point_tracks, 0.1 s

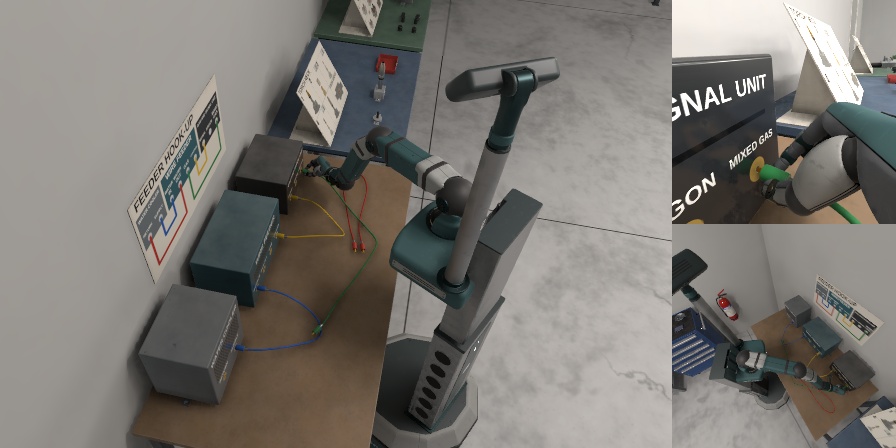R -119 -217 2229, -75 25 61, 10 -87 48, 4, tips 16 35 124, 15 61 126, 7 45 62. Base. Camera 2438, 4 -66 -75
0: (327.7, 160.8, 2.156)
1: (305.7, 172.7, 2.223)
2: (306.4, 167.9, 2.235)
3: (0.016, 0.035, 0.124)
4: (0.015, 0.061, 0.126)
5: (0.007, 0.045, 0.062)
base: (0.000, 0.000, 0.000)

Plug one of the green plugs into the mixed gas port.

0: (326.6, 160.4, 2.156)
1: (304.6, 172.0, 2.224)
2: (305.2, 168.0, 2.234)
3: (0.017, 0.048, 0.119)
4: (0.018, 0.047, 0.120)
5: (0.007, 0.045, 0.063)
